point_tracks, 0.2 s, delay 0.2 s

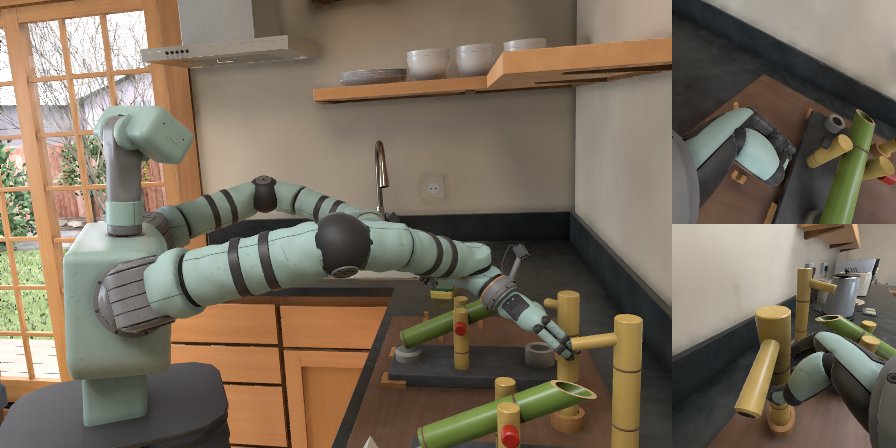R 368 193 942, 76 64 9, -4 18 -98, 33, tips 13 16 104, 18 61 105, 4 62 105. L 207 136 1289, 23 66 -72, -85 -22 -48, 0, tips 18 -37 67, 15 -40 104, 5 -37 63. Base. Camera 538, -6 -98 -18
0: (510.5, 296.2, 0.931)
1: (560.2, 337.5, 0.968)
2: (571.5, 350.3, 0.916)
3: (0.013, 0.016, 0.104)
4: (0.018, 0.061, 0.105)
5: (0.004, 0.062, 0.105)
10: (411.9, 247.5, 1.375)
11: (426.4, 284.3, 1.284)
12: (433.5, 285.9, 1.294)
13: (0.018, -0.037, 0.067)
14: (0.015, -0.040, 0.104)
15: (0.005, -0.037, 0.063)
base: (0.000, 0.000, 0.000)

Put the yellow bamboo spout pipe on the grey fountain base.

0: (510.5, 296.2, 0.931)
1: (562.1, 339.7, 0.959)
2: (569.4, 347.9, 0.925)
3: (0.013, 0.021, 0.104)
4: (0.018, 0.057, 0.105)
5: (0.004, 0.059, 0.104)
10: (411.9, 247.4, 1.375)
11: (426.4, 284.3, 1.284)
12: (433.5, 285.8, 1.294)
14: (0.015, -0.039, 0.105)
